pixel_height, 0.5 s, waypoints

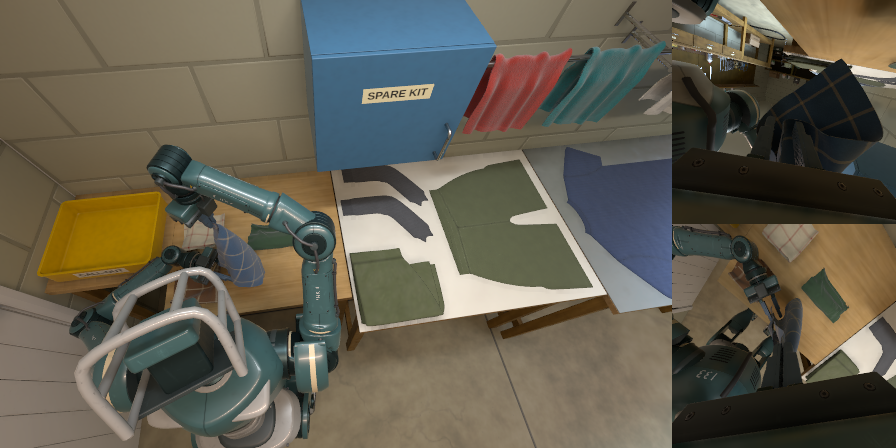R -297 651 367, 0 100 0, 43 0 90, 2. L -306 934 334, 96 4 -27, 27 0 96, 25. Base. Camera 1080, 2 87 49, 100 -2 0

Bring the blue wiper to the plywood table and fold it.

R208221430500500500499 L233273147500500500492 B500500500
